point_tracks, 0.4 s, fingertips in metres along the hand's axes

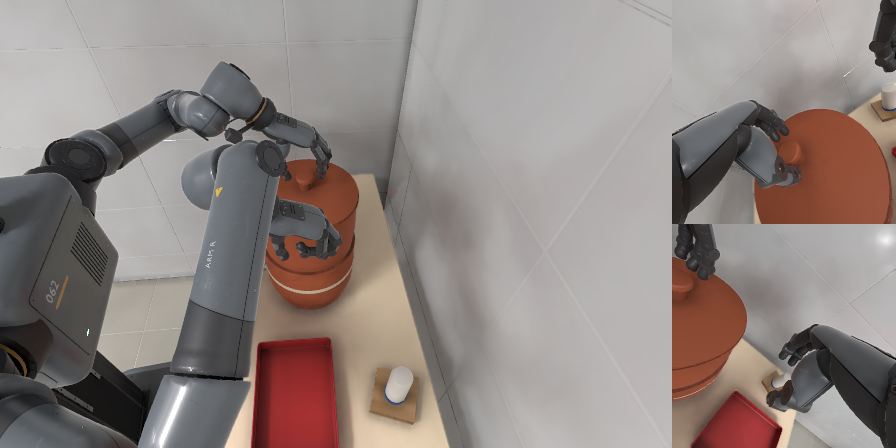R -56 47 638, -2 68 74, 98 -14 15, 52, tips 17 12 124, 27 81 125, 6 81 124, -13 40 67. L -68 -110 774, 8 67 74, -99 13 -1, 53, tips 17 -12 124, 27 -81 125, 6 -81 124, -16 -82 121. Camera 908, 2 -68 -74
0: (299.4, 200.1, 0.550)
1: (282.6, 252.7, 0.633)
2: (323.5, 246.6, 0.643)
3 thumb: (0.017, 0.012, 0.124)
4 index: (0.027, 0.081, 0.125)
5 middle: (0.006, 0.081, 0.124)
6 ring: (-0.013, 0.040, 0.067)
10: (293.6, 121.8, 0.685)
11: (285.7, 173.5, 0.773)
12: (319.7, 169.2, 0.774)
13 thumb: (0.017, -0.012, 0.124)
14 index: (0.027, -0.081, 0.125)
15 middle: (0.006, -0.081, 0.124)
16 ring: (-0.016, -0.082, 0.121)

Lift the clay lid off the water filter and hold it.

0: (299.2, 200.0, 0.549)
1: (282.4, 252.7, 0.632)
2: (323.4, 246.5, 0.643)
4 index: (0.026, 0.081, 0.124)
10: (294.2, 131.8, 0.701)
11: (286.4, 181.3, 0.789)
12: (319.8, 177.1, 0.790)
15 middle: (0.006, -0.081, 0.125)
